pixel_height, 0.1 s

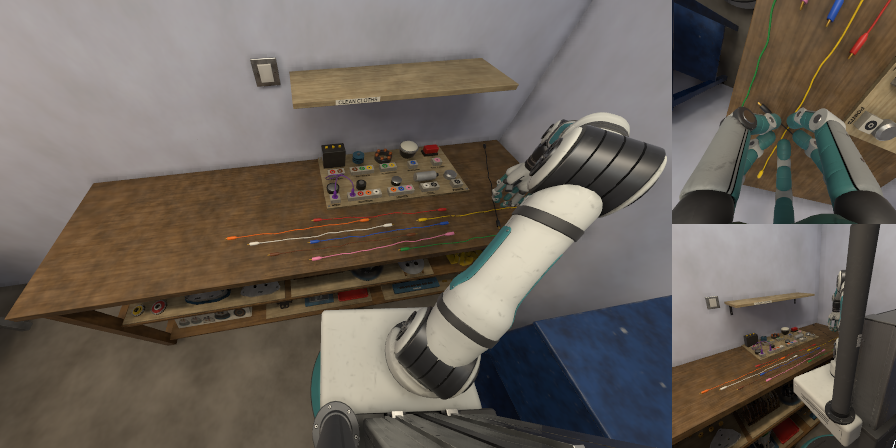R 591 596 528, 1 100 3, 34 -3 94, 23, tips 0 -20 146, 19 -6 147, 11 16 147, -12 16 147, -18 -6 147. Base. Camera 724, 0 81 58, 100 0 0

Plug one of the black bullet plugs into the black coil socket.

R503199129500500500501i500500500m500500500r500500500l500500500 B505471501
